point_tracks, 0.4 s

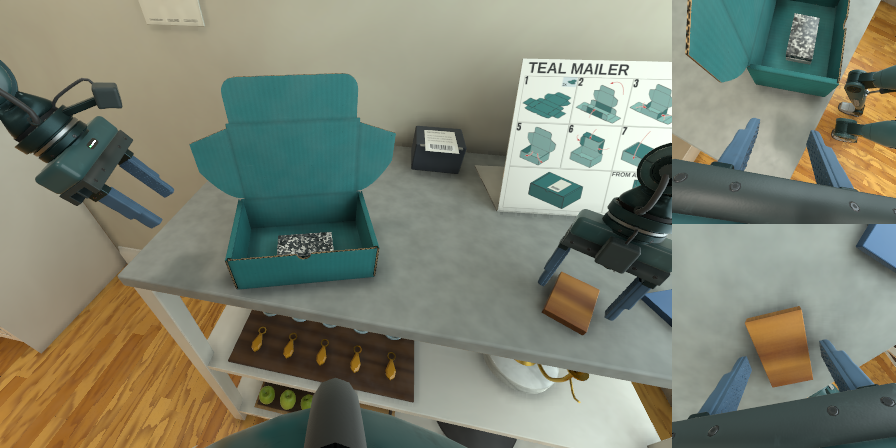R 375 107 454, -13 83 55, 73 45 -51, 80. L -269 -31 440, 48 55 68, 10 74 -67, 56. Base. Head 0 42. Camera 407, 0 -74 -67
0: (629.0, 229.0, 0.388)
1: (541.4, 274.7, 0.479)
2: (616.3, 311.7, 0.428)
10: (67.9, 143.9, 0.358)
11: (147.8, 220.9, 0.414)
12: (163.3, 186.1, 0.465)
base: (0.000, 0.000, 0.000)
head: (-0.002, 0.733)

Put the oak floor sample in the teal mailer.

0: (623.3, 235.0, 0.394)
1: (537.7, 278.9, 0.485)
2: (611.1, 316.0, 0.434)
10: (68.0, 144.0, 0.358)
11: (147.8, 221.0, 0.415)
12: (163.3, 186.1, 0.465)
head: (-0.004, 0.732)
